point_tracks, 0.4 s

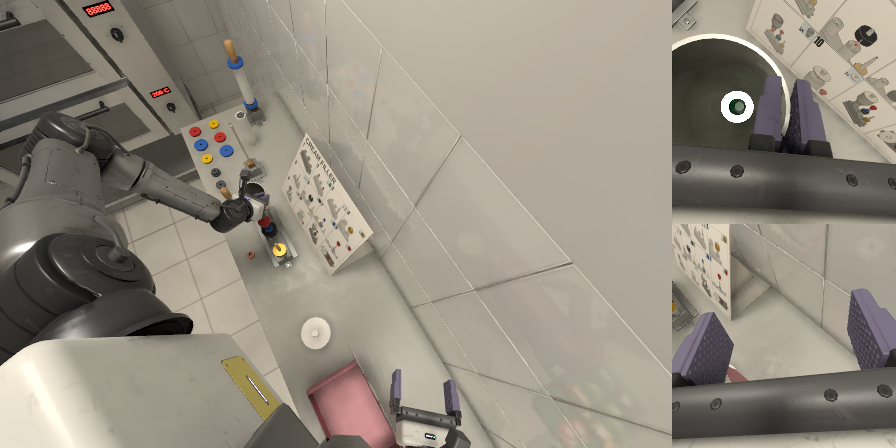R 174 318 538, 16 -73 66, 98 16 -6, 94. L -239 -81 882, 32 -35 88, 90 41 -16, 9. Base. Head 45 69. Camera 1010, 0 -36 -93
0: (425.3, 461.2, 0.459)
1: (393.5, 376.4, 0.541)
2: (450.8, 387.8, 0.534)
10: (239.0, 209.4, 0.776)
11: (266.0, 200.1, 0.880)
12: (258.5, 196.6, 0.884)
base: (0.000, 0.000, 0.000)
head: (0.784, 1.200)

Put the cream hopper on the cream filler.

0: (425.5, 461.2, 0.458)
1: (393.6, 376.4, 0.541)
2: (450.9, 387.8, 0.534)
10: (239.4, 209.9, 0.779)
11: (265.1, 200.0, 0.883)
12: (259.9, 197.6, 0.886)
head: (0.782, 1.200)
